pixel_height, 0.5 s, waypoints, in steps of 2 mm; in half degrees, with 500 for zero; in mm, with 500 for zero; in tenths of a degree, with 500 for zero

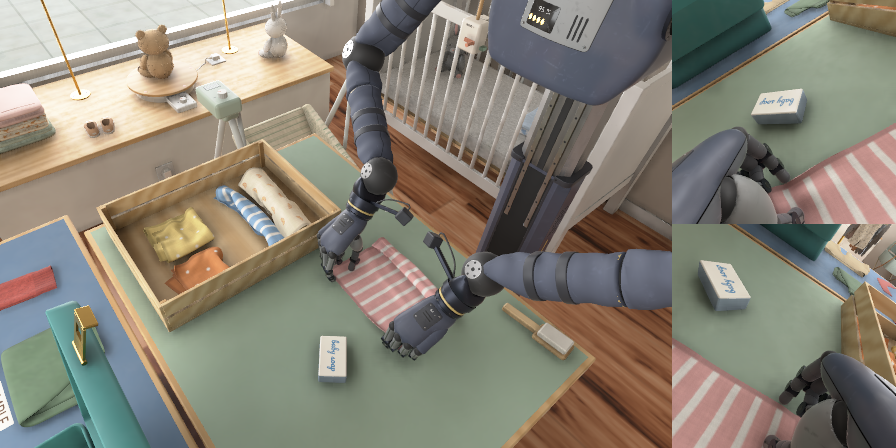R 39 790 613, 6 99 -9, -82 0 -57, 20, tips 14 22 124, 15 71 125, 6 44 74, -10 40 66, -21 39 59. L 146 790 457, -11 98 18, 83 0 55, 15, tips 15 -25 124, 15 -68 125, 6 -43 73, -10 -40 65, -21 -39 59. Base. Camera 1604, 2 72 69, 100 -3 0

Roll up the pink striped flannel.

R341271405500500500480t502514498i501487498m500500494r500500495l501501495 L397339405500500500485t501488498i502511498m500500494r500500494l501499495 B500500500
